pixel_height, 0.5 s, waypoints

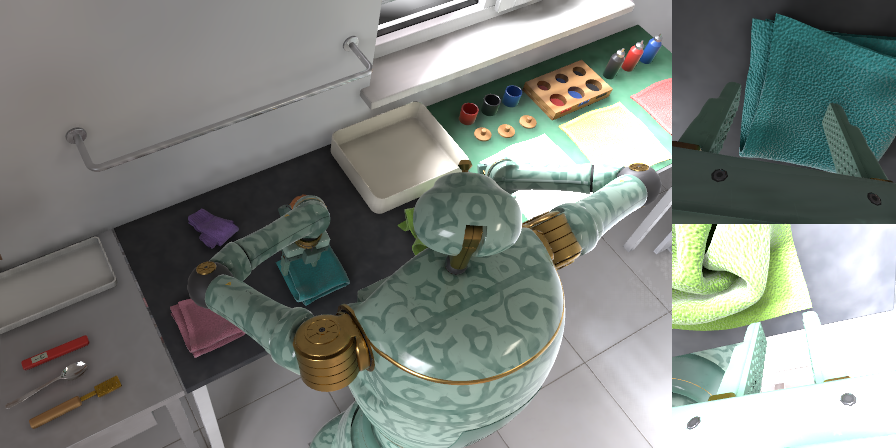R 476 1394 953, 0 100 0, 88 0 48, 32. L -3 1398 812, -11 99 -4, 89 12 43, 69. Base. Camera 1451, 5 83 56, 100 -6 0

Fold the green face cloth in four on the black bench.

R480227032 L300253104519543494496 B500500500
